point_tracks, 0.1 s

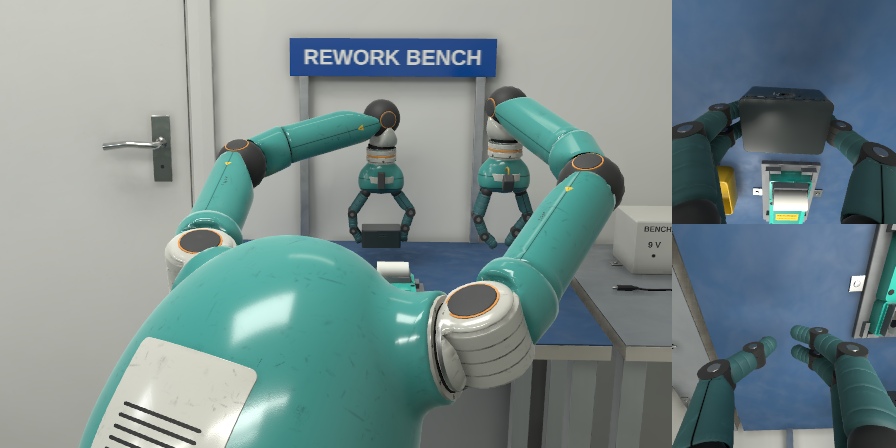R 294 26 1527, 0 97 25, -100 -1 4, 14, tips 0 -16 145, 12 15 147, -12 15 147. L 90 20 1720, 1 97 25, 100 0 -4, 72, tips 0 45 146, 12 -43 146, -12 -43 147. Base. Camera 1309, 0 -97 -24
0: (503.1, 171.4, 1.497)
1: (509.2, 237.4, 1.527)
2: (489.9, 237.1, 1.528)
3: (0.000, -0.016, 0.145)
4: (0.012, 0.015, 0.147)
5: (-0.012, 0.015, 0.147)
10: (380.1, 174.5, 1.690)
11: (402.4, 233.1, 1.718)
12: (356.9, 232.9, 1.721)
13: (0.000, 0.045, 0.146)
14: (0.012, -0.043, 0.146)
15: (-0.012, -0.043, 0.147)
base: (0.000, 0.000, 0.000)

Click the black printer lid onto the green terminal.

0: (503.3, 171.4, 1.497)
1: (509.5, 237.5, 1.526)
2: (489.9, 237.2, 1.528)
3: (0.000, -0.017, 0.145)
10: (382.0, 163.1, 1.661)
11: (400.9, 222.9, 1.689)
12: (362.0, 222.7, 1.692)
13: (0.000, 0.013, 0.139)
14: (0.012, -0.015, 0.141)
15: (-0.012, -0.015, 0.142)
